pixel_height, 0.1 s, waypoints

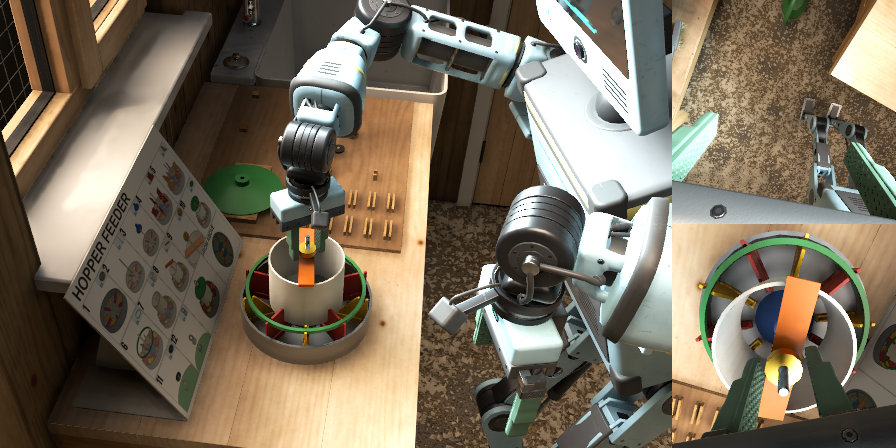R -16 915 957, 0 100 -1, -89 0 -45, 37. L 201 685 521, 0 100 0, -15 0 99, 110. Base. Camera 1082, 2 67 74, 100 -4 0

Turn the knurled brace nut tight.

R306247167500443500500 L499377397500500500500 B500500500
